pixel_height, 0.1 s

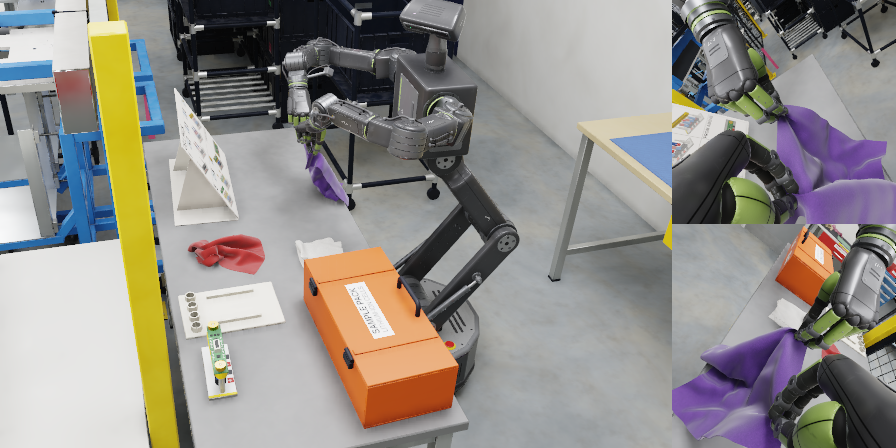R -65 1073 2145, 0 100 0, 15 0 -99, 0, tips 17 47 121, 23 54 124, 7 53 124, -10 43 56, -22 42 51. L -30 1067 2006, 1 100 2, 45 1 -89, 0, tips 15 -45 123, 23 -56 125, 6 -55 124, -10 -43 56, -22 -42 51. Base. Camera 1257, 2 55 83, 100 -3 0

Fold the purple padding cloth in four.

R298136172500500500500t501513494i498491496m499492496r500500499l501499500 L308155177500500500500t502484493i499509497m499509496r499500500l501501501 B500500500
